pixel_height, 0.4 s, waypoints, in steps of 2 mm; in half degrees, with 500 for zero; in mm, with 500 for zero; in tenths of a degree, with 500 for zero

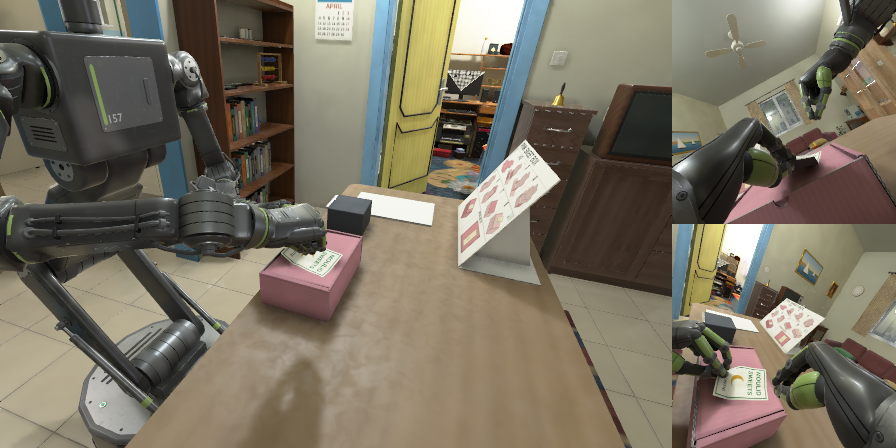R -37 313 518, 23 87 44, 78 -43 45, 0, tips 15 42 124, 24 51 126, 6 50 125, -10 41 61, -21 40 55. L -72 363 625, 70 53 -47, -52 84 18, 0, tips 16 -41 124, 24 -49 125, 6 -53 125, -10 -43 56, -22 -42 51. Base. Camera 1240, 2 45 89, 100 -5 0

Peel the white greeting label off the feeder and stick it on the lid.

R307246463t500504499i500498499m500498499r500500500l501500500 L294239439500500500501t502491497i499502499m500504498r500501500l501501501 B500500500
